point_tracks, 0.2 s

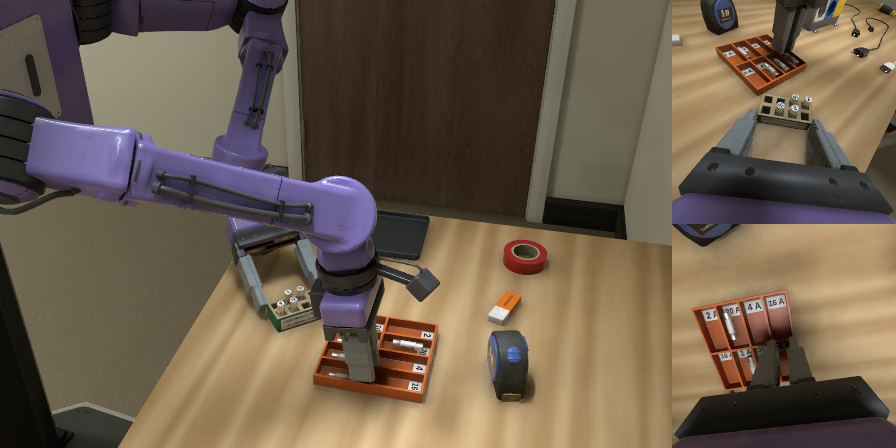R 34 165 934, 15 84 52, -25 54 -81, 17. L -64 92 1068, 38 86 -33, -90 25 -36, 72. Camera 1486, -1 -83 -55
0: (349.6, 280.8, 0.872)
1: (366.7, 351.9, 0.949)
2: (359.8, 373.0, 0.919)
10: (257.2, 214.8, 1.108)
11: (255.9, 300.7, 1.051)
12: (318.5, 281.3, 1.085)

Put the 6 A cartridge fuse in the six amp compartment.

0: (349.6, 281.0, 0.872)
1: (366.9, 352.1, 0.949)
2: (360.0, 373.3, 0.919)
10: (257.2, 214.9, 1.108)
11: (259.5, 299.8, 1.053)
12: (315.3, 282.4, 1.083)
